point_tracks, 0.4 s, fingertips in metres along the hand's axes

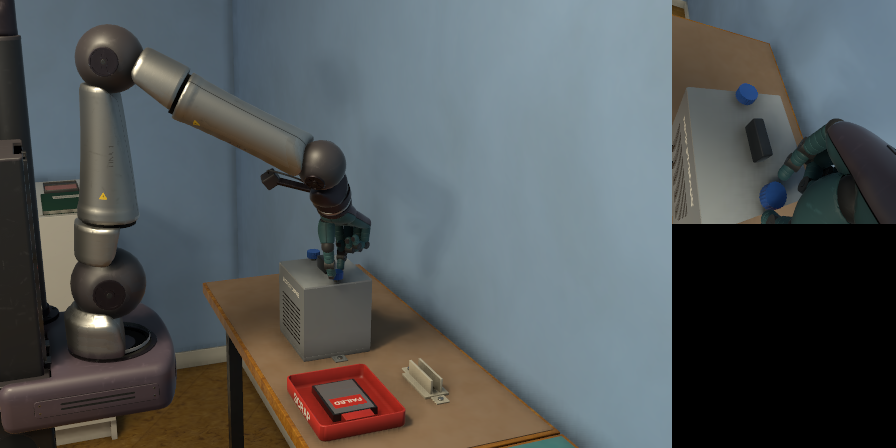R 0 75 1417, -1 96 29, 35 -26 90, 18, tips 15 24 124, 15 70 126, 6 43 74, -10 41 65, -22 39 59. Camera 1493, 1 -96 -29
0: (336.2, 199.6, 1.383)
1: (331.4, 269.1, 1.400)
2: (338.9, 262.4, 1.434)
3 thumb: (0.015, 0.024, 0.124)
4 index: (0.015, 0.070, 0.126)
5 middle: (0.006, 0.043, 0.074)
6 ring: (-0.010, 0.041, 0.065)
7 little: (-0.022, 0.039, 0.059)

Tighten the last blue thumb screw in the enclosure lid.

0: (336.7, 201.8, 1.384)
1: (343.1, 270.6, 1.405)
2: (328.6, 265.0, 1.432)
3 thumb: (0.014, 0.024, 0.124)
6 ring: (-0.010, 0.041, 0.066)
7 little: (-0.021, 0.040, 0.059)
